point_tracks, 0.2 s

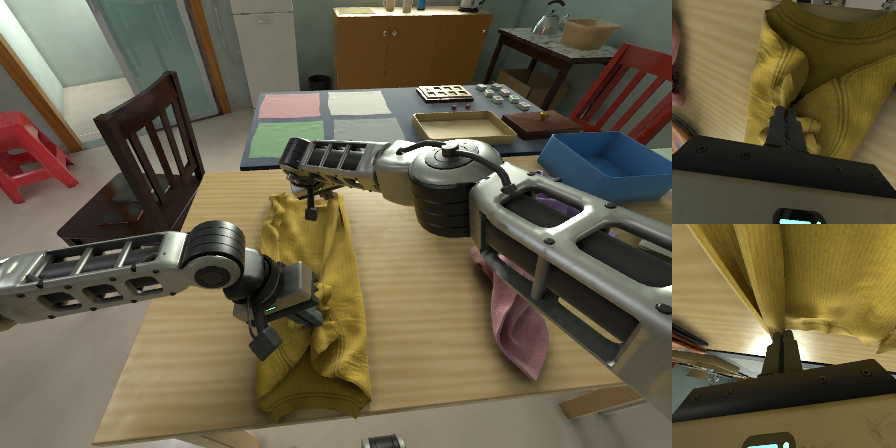R -20 -76 687, 22 20 95, -95 27 16, 3. L -38 156 441, 47 58 66, -88 38 28, 4. Base. Head -6 46. Camera 1234, 0 -70 -72
0: (313.1, 176.0, 0.572)
1: (331.5, 192.0, 0.685)
2: (323.0, 194.7, 0.689)
10: (265.0, 287.1, 0.362)
11: (305.7, 320.3, 0.445)
12: (318.0, 316.2, 0.438)
base: (0.000, 0.000, 0.000)
head: (-0.101, 0.798)

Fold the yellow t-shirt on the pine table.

0: (312.7, 176.3, 0.573)
1: (331.4, 192.3, 0.686)
2: (322.3, 195.1, 0.690)
10: (264.0, 288.5, 0.365)
11: (306.2, 320.8, 0.447)
12: (316.5, 317.4, 0.441)
